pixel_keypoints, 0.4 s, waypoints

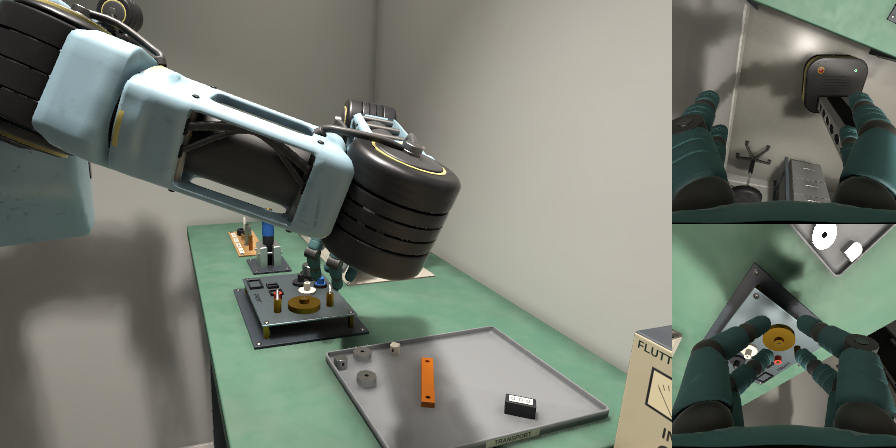R -3 72 769, -20 92 34, -49 21 -85, 22, tips 19 -19 131, 19 19 131, -19 19 131, -19 -19 131. L -407 -177 1020, -2 97 26, 58 22 -78, 112, tips 19 66 131, 19 -66 131, -19 -66 131, -19 66 131. Base. Camera 373, 2 -97 -26

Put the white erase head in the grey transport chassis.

R573531445554633456541651449t500500500i500500500m500499500r500499499 L290271500304370500287361500 B500500500
